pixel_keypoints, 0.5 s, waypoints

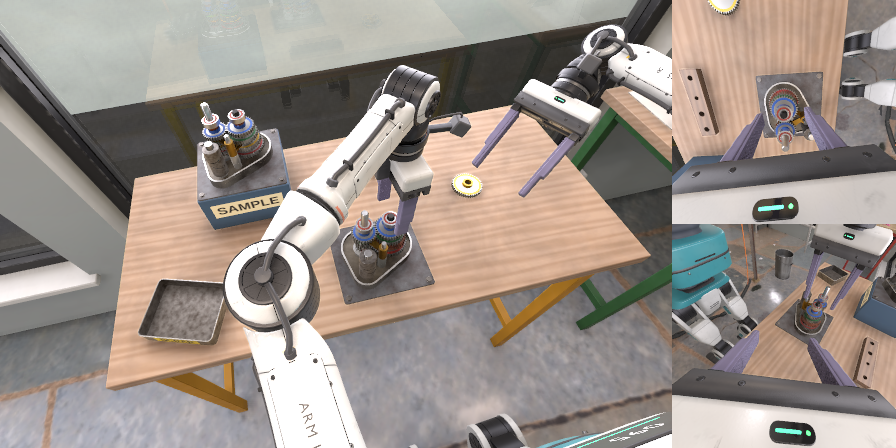R 312 -93 653, -57 79 25, -65 -61 45, 91. L 109 -25 666, 4 55 83, 30 78 -54, 75. Base. Camera 684, -5 -56 -83

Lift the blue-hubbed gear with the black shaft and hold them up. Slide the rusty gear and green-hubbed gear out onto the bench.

R677385595644469576609415581 L561416500 B500500500
